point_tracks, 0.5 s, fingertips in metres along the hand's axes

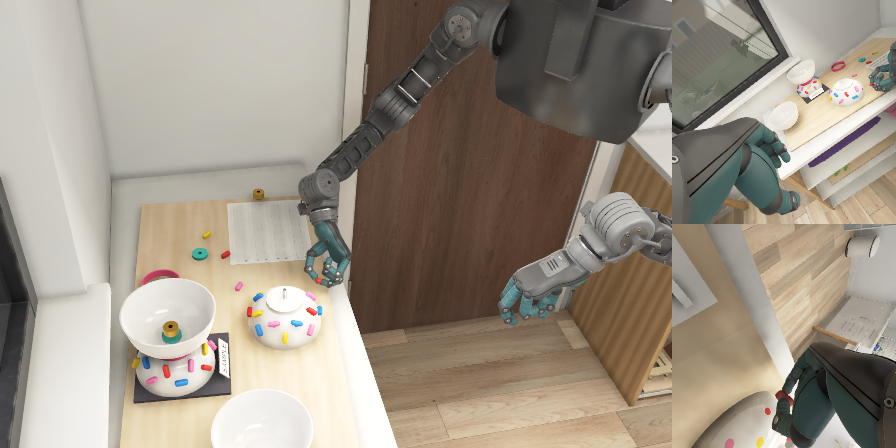R -41 134 1619, -43 83 -36, 84 52 18, 1, tips 18 34 107, 19 56 108, 6 43 72, -10 41 64. L 321 150 1219, -4 78 63, 98 -9 18, 40, tips 15 -19 125, 23 -74 125, 6 -74 125, -10 -40 66. Base. Camera 1183, 4 -78 -63
0: (339.8, 238.0, 1.662)
1: (312.8, 280.5, 1.617)
2: (320.6, 285.2, 1.621)
3 thumb: (0.018, 0.034, 0.107)
4 index: (0.019, 0.056, 0.108)
5 middle: (0.006, 0.043, 0.072)
6 ring: (-0.010, 0.041, 0.064)
10: (542.1, 258.9, 1.143)
11: (542.7, 310.1, 1.224)
12: (509.4, 314.1, 1.213)
13 thumb: (0.015, -0.019, 0.125)
14 index: (0.023, -0.074, 0.125)
15 middle: (0.006, -0.074, 0.125)
16 ring: (-0.010, -0.040, 0.066)
base: (0.000, 0.000, 0.000)

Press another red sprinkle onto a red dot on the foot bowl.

0: (336.1, 249.8, 1.650)
1: (304.8, 290.5, 1.607)
2: (312.0, 295.8, 1.611)
3 thumb: (0.018, 0.035, 0.106)
4 index: (0.019, 0.055, 0.107)
10: (542.1, 258.9, 1.143)
11: (542.6, 310.1, 1.224)
12: (509.5, 314.1, 1.213)
13 thumb: (0.015, -0.019, 0.124)
15 middle: (0.006, -0.075, 0.125)
